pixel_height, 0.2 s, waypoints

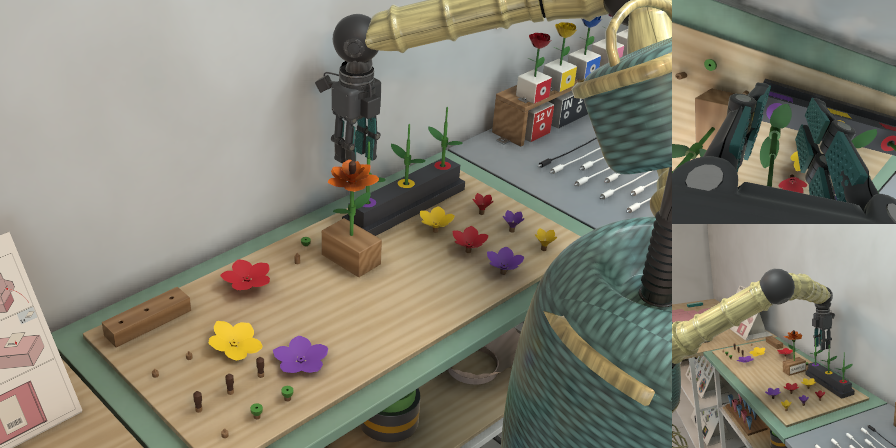R 41 960 1634, 0 100 0, 75 0 66, 39. Base. Camera 1126, 0 57 82, 100 0 0

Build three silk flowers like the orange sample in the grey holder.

R355132206500500500500 B500500500
